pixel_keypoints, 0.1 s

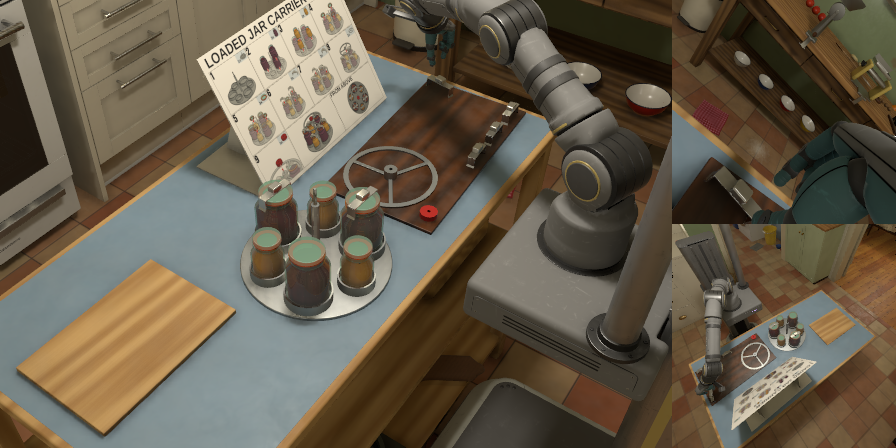R 220 -358 1698, 0 73 68, 67 -50 54, 15, tips 13 20 105, 13 58 106, 5 36 62. Base. Camera 1816, 0 -73 -69

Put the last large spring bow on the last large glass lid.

R610194525599271525609263524t500500500i500500500m500500500
